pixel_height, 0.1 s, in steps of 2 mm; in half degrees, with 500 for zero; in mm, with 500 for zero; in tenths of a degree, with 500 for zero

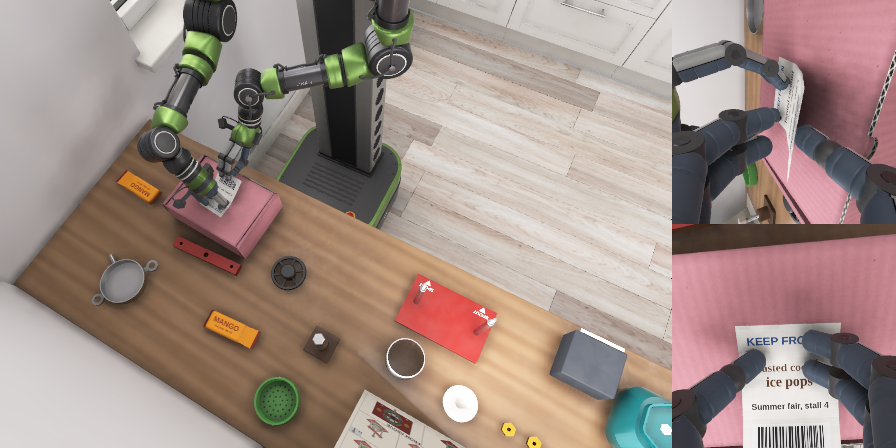R -381 1061 516, 0 100 0, -86 0 51, 25, tips 0 -22 146, 12 21 147, -12 20 147. L -339 1037 586, -45 47 -76, 24 88 40, 14, tips 0 16 145, 12 -15 146, -12 -15 147. Base. Camera 1965, -5 92 39, 100 5 0

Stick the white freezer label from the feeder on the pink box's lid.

R214202448500500500499t500500500i500499500m500500500 L228173464500500500501t500501500i500501500m500500500 B500500500
